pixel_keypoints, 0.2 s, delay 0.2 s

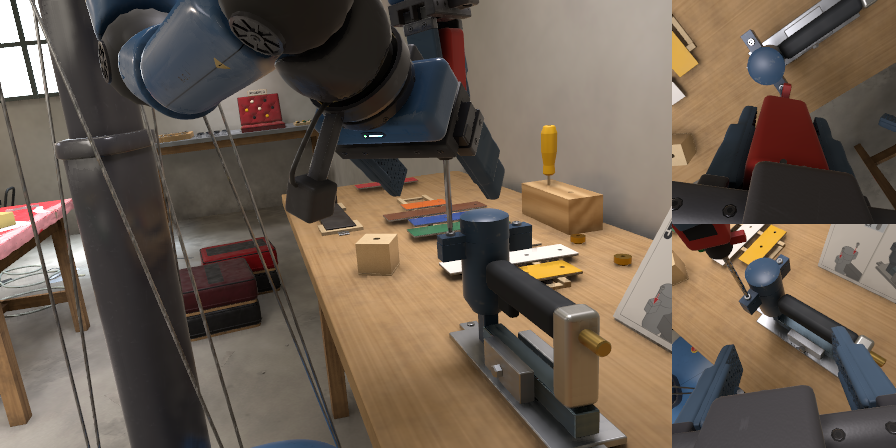R 88 -40 457, 52 41 75, 81 6 -59, 79. L 115 -139 570, 20 96 18, -56 26 -79, 46. Base. Camera 328, -11 -96 -25

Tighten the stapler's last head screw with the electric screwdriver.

R539307497551430501663432495 L588143504596317511617310497 B500500500
